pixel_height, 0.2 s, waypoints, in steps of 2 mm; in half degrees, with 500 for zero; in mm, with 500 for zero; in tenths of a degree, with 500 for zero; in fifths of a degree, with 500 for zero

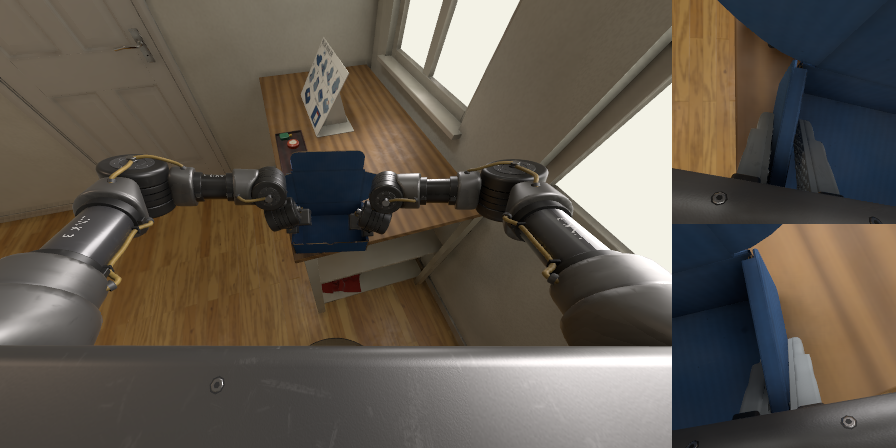R 91 645 436, -3 87 49, 100 1 5, 9. L -130 628 438, 1 86 51, 100 -4 4, 19. Base. Head 0 56. Camera 1468, 0 83 56, 100 0 0

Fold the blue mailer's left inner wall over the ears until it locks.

R362223411502501500491 L297220419500500501517 B500500500
